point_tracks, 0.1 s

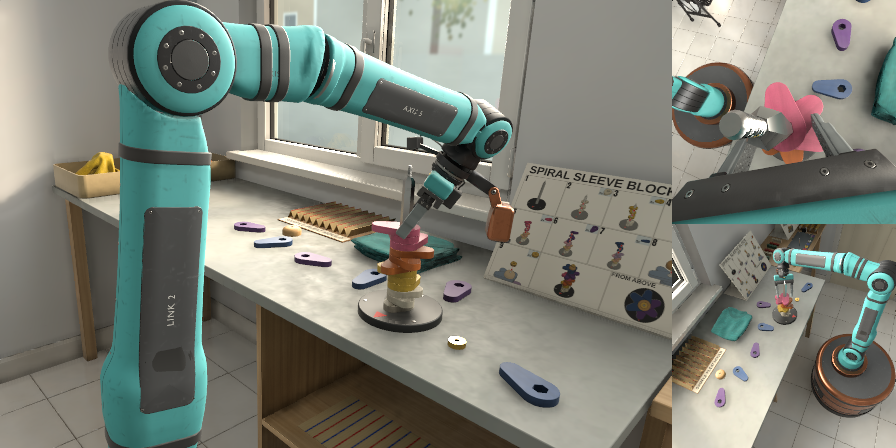R 136 2 1009, -54 76 38, 27 -27 92, 73. Base. Camera 467, 3 -96 -28
0: (444.3, 174.6, 0.964)
1: (402.3, 230.8, 0.966)
2: (409.4, 217.8, 1.052)
base: (0.000, 0.000, 0.000)

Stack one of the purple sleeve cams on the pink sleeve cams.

0: (449.7, 169.9, 0.962)
1: (407.6, 226.2, 0.964)
2: (414.3, 213.6, 1.050)
